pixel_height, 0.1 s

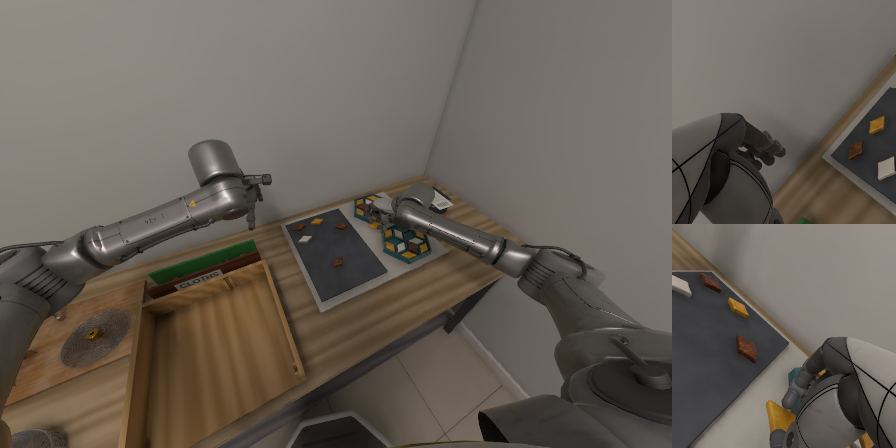R 147 589 607, -6 100 6, -61 -9 79, 12, tips 16 31 122, 18 70 123, 7 47 73, -11 45 65. L -230 418 491, 0 100 0, 18 0 -98, 104, tips 9 10 133, 25 -112 135, 6 -113 135, -11 -113 131. Camera 657, 0 69 72, 100 0 0

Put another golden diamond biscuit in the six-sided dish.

R386223067503509502488t500504499i500497499m500500500r500499500 L255210239
